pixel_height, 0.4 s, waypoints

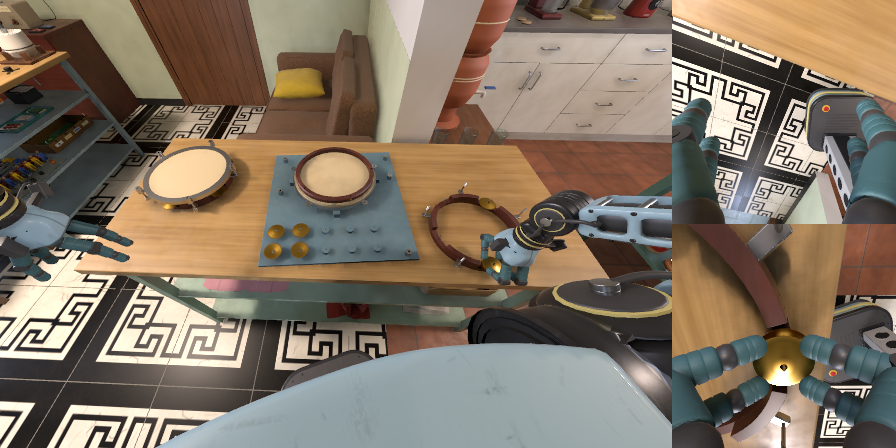R 398 531 245, 0 100 0, -3 0 -100, 21, tips 18 -19 109, 19 19 109, -19 19 110, -19 -20 110. L -492 397 200, 0 100 0, 95 0 30, 112, tips 19 66 131, 19 -66 131, -19 -66 131, -19 66 131. Base. Head -18 54. Camera 550, 0 81 58, 100 0 0

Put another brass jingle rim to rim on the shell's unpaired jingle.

R489266015500500500486t500504498i500494497m500493496r500507496 L084257153 B500500500
